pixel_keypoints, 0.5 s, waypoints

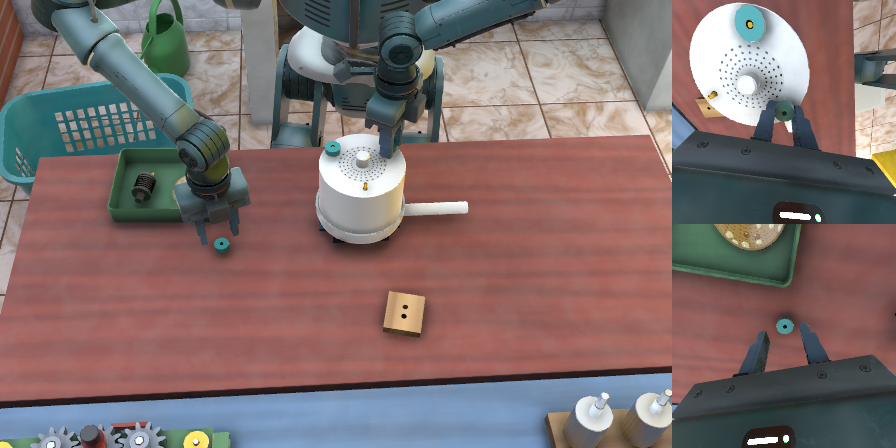R -199 13 1272, -1 62 78, 92 -29 25, 43. L 90 -131 1230, -1 63 78, 47 -68 56, 23. Base. Camera 1053, 1 -62 -78

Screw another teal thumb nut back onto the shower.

R377460521375532522395522517 L559299503565380495543385510 B500500500
